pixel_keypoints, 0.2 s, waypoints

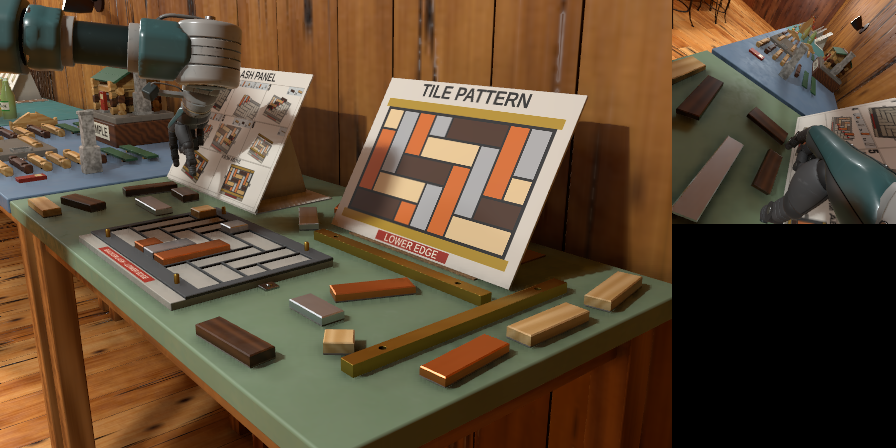R -323 -125 1479, 0 95 30, -52 -25 81, 59, tips 15 -4 124, 15 97 125, 6 44 74, -10 40 66, -21 38 59. Base. Camera 1232, -2 -96 -29

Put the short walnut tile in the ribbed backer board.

R343337515354425516342414515t500500500i500501500m500500499r500500501l500500500
